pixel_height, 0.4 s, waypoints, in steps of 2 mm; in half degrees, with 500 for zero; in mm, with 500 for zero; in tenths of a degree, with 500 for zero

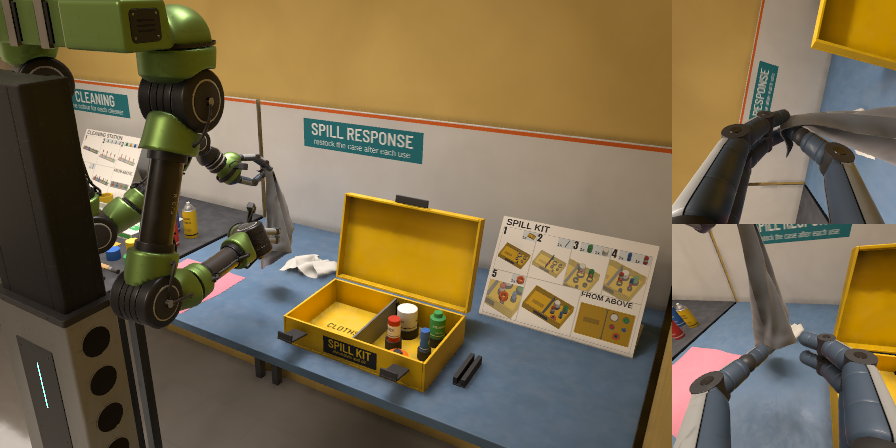R -202 636 1507, 30 34 89, 95 -1 -31, 33, tips 0 -26 145, 12 25 147, -12 24 146. L -210 496 1653, 78 21 58, -5 96 -28, 0, tips 0 6 145, 12 -2 147, -12 -2 147. Base. Camera 1736, 0 38 93, 100 1 0

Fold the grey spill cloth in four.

R264232550500500500501t500500500i500500500m500501500 L265168620470472494500t500480489i500517491m500518491 B500500500
